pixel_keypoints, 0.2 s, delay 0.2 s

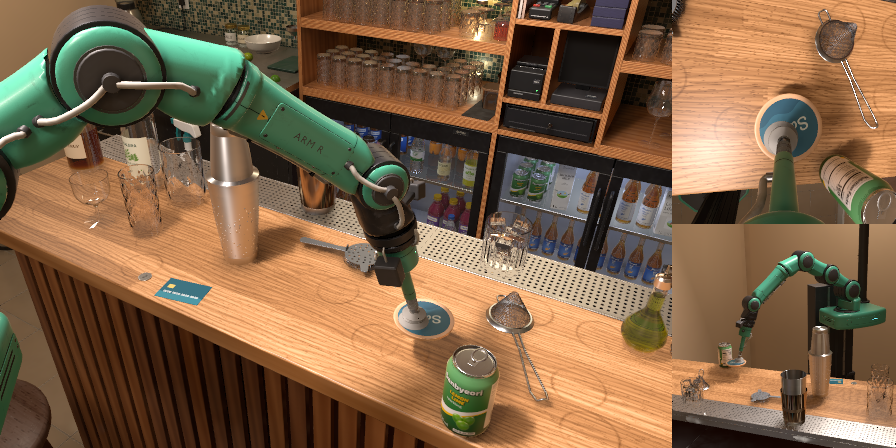R 123 148 849, 27 75 60, 89 4 -45, 0. Camera 631, 0 -85 -52

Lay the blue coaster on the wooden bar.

R557609486569689486582692484
